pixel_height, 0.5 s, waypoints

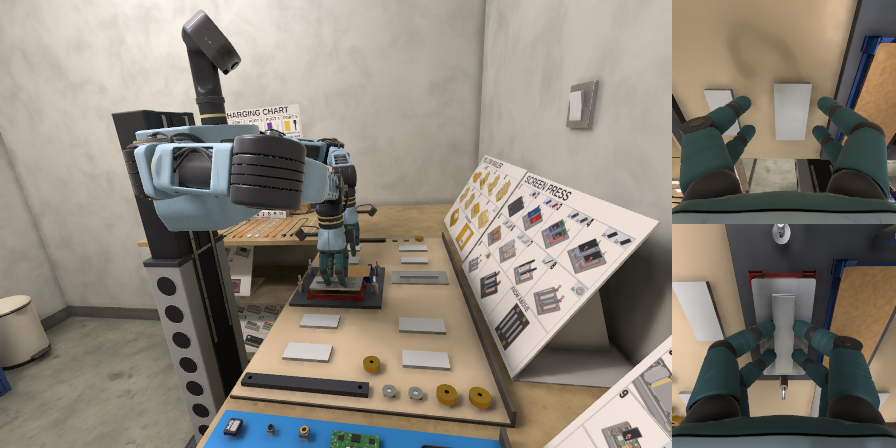R -30 349 690, 0 100 0, 19 0 98, 17, tips 19 -17 131, 19 17 131, -19 17 131, -19 -17 131. L 12 356 904, 0 100 0, -19 0 -98, 68, tips 19 42 131, 19 -42 131, -19 -42 131, -19 42 131. Base. Camera 410, -3 29 96, 100 9 0

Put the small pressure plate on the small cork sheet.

R336278055500500500485t500508498i500487496m500487496r500513495 L361242076500500500470t500483500i500516500m500516500r500483500 B500500500
